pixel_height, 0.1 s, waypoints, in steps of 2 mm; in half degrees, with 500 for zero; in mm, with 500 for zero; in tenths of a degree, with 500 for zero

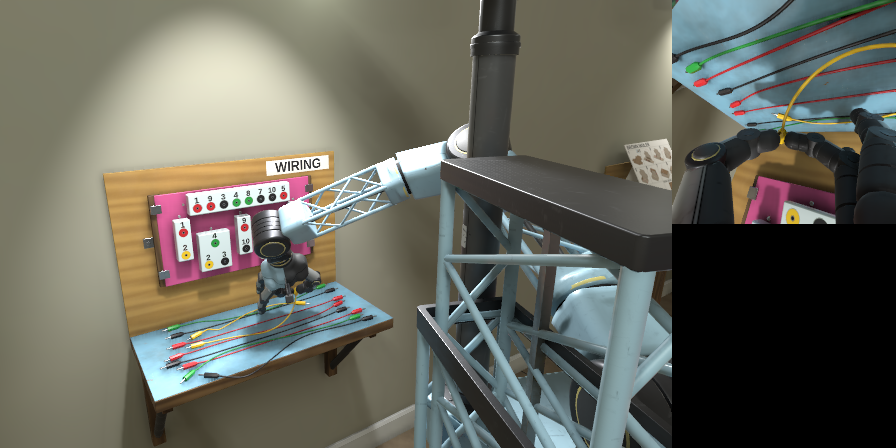R -118 525 1112, 11 79 61, -98 18 -6, 4, tips 0 -17 159, 30 95 176, 0 11 160, -30 95 176. Base. Camera 1342, 0 29 96, 100 1 0

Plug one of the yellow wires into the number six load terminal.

R292285417502486487496t500515491i500501500m500478486r500501499 B500500500
